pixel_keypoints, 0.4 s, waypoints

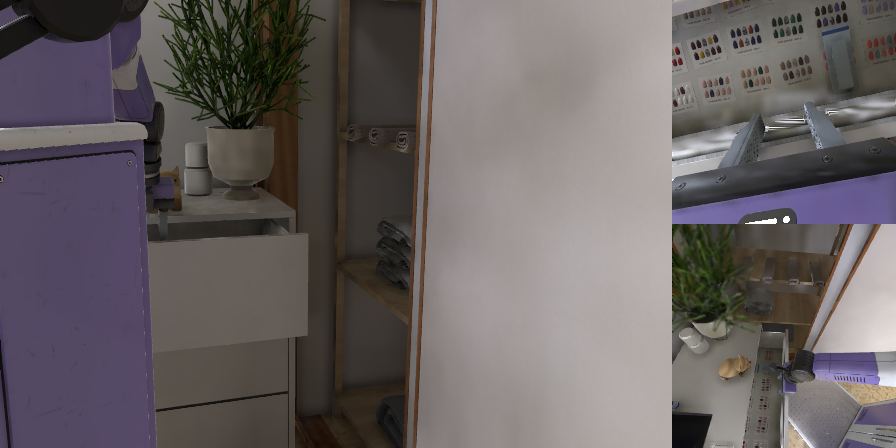R -374 49 1243, -10 90 43, 95 -5 32, 54. Camera 494, 2 -98 -20

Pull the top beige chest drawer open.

R309463436288555436333550438
